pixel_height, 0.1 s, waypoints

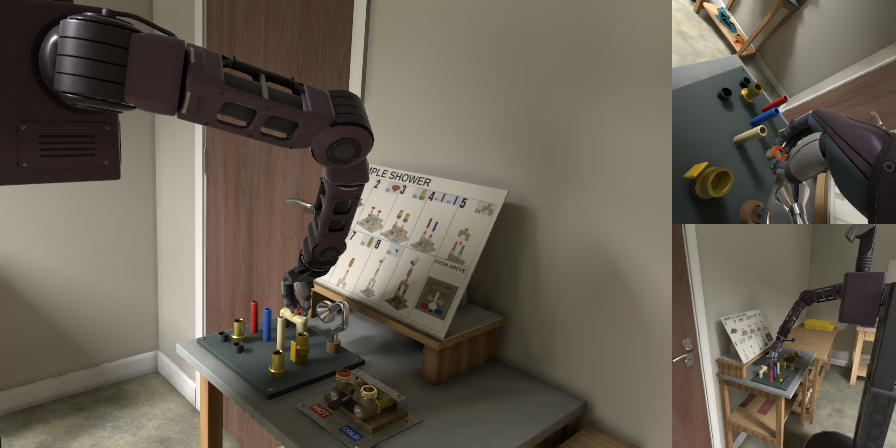R -48 427 1047, 16 98 14, -66 0 75, 15, tips 13 27 103, 20 54 105, 5 54 105, -8 34 51, -18 33 46. Base. Camera 513, 1 23 97, 100 -6 0

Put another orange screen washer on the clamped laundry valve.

R319319097500511500486t500502499i499497500m500497499r500501498l500501499 B500500500
